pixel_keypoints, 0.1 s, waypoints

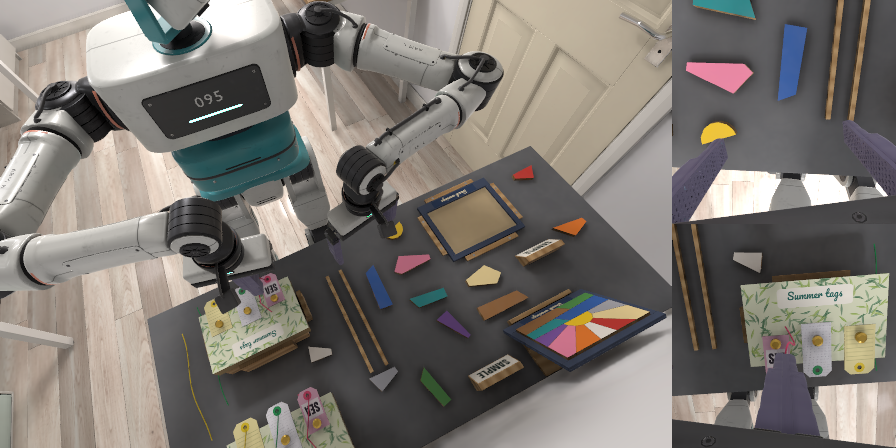R -153 123 654, 9 46 88, -97 22 -2, 0. L 62 37 758, 9 47 88, -80 55 -22, 128. Base. Camera 1598, -9 -47 -88

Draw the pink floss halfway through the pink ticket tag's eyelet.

R403570530428597526419601525 L525484500500552500551496500 B500500500
